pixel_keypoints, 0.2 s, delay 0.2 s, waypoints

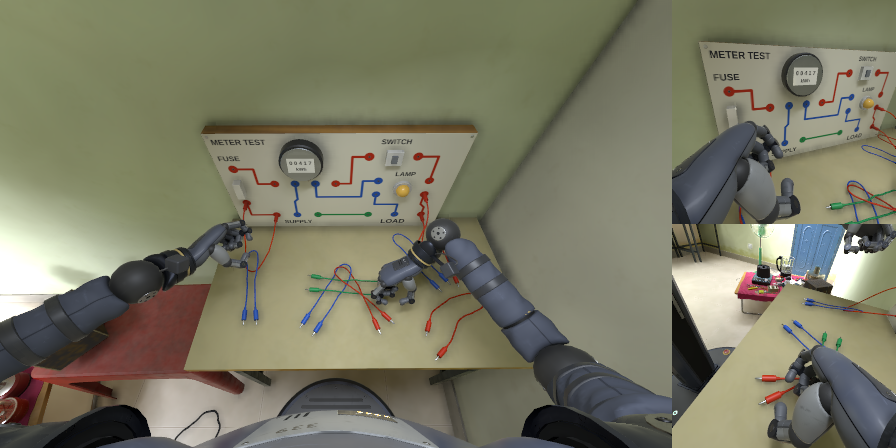R 148 209 642, 4 90 43, -100 3 4, 16, tips 17 25 107, 17 69 107, 6 44 74, -10 40 66, -22 39 59. L -202 57 595, 67 30 68, 0 92 -40, 16, tips 17 -25 106, 17 -69 108, 7 -43 74, -10 -40 66, -21 -39 60. Base. Head 0 52. Camera 694, 0 -62 -78

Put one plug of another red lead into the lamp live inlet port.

R552576516559627525543630518t500500500i500500500m500500500r500500500l500500500 L363514500414547497416522502i500500500m500500499r500500500l500500500 B500500500 E500500
